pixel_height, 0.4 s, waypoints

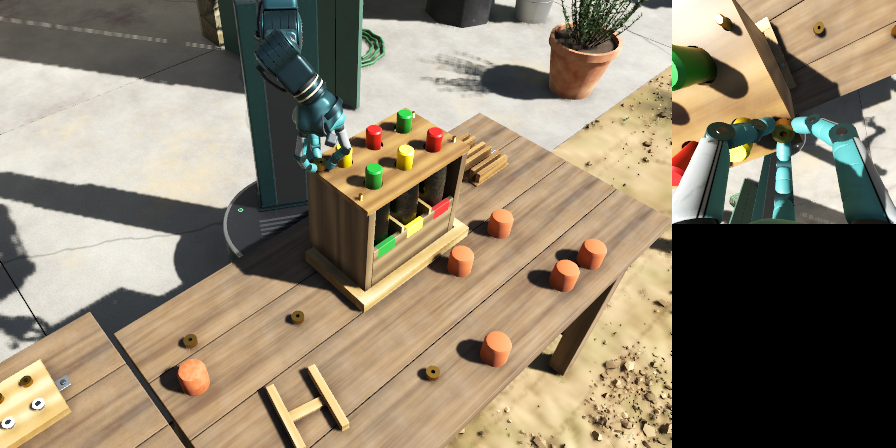R -34 745 897, 0 100 0, -97 0 24, 22, tips 0 -20 151, 17 10 151, -16 9 151. Base. Camera 1037, 0 72 70, 100 0 0

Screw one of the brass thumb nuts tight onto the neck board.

R319161292500565500484t500509496i486493493m513492493 B500500500
